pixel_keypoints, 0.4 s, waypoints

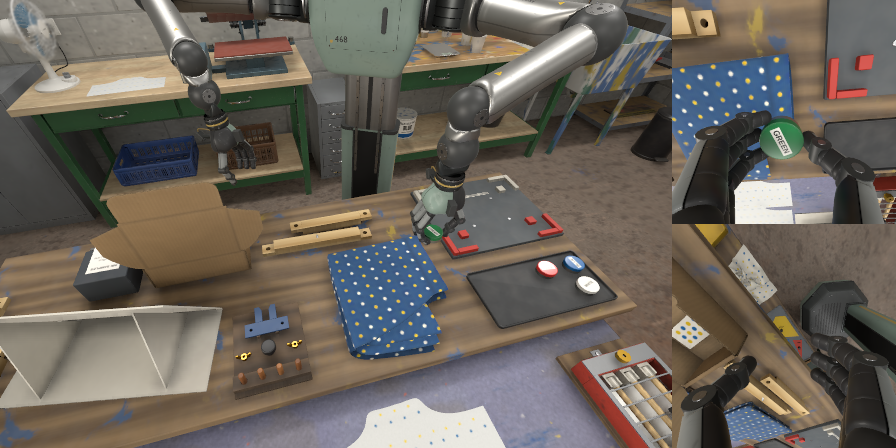R -286 -156 967, 18 73 66, 27 -68 68, 62, tips 0 -41 145, 23 39 147, 0 39 147, -23 39 147. L 239 20 793, 2 71 70, 100 -7 5, 42, tips 0 28 145, 23 -23 146, 0 -31 147, -23 -22 145. Base. Camera 717, -1 -71 -71

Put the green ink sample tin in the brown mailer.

R387366500398432504409410497t500500500i500500500m500500500r500500500 L541435545546490543528494540t500489497i500502499m500514497r500502500 B500500500
